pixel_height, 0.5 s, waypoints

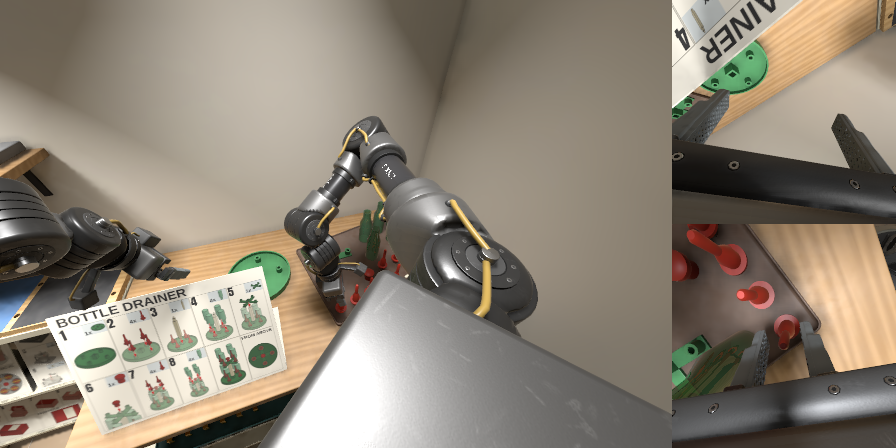R 17 614 374, 26 97 1, 5 0 -100, 34. L -387 394 333, -15 82 55, -83 -40 38, 110. Base. Head -55 41. Camera 709, 0 66 75, 100 0 0

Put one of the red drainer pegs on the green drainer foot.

R340295096500500500466 L161258314 B500500500 E501500
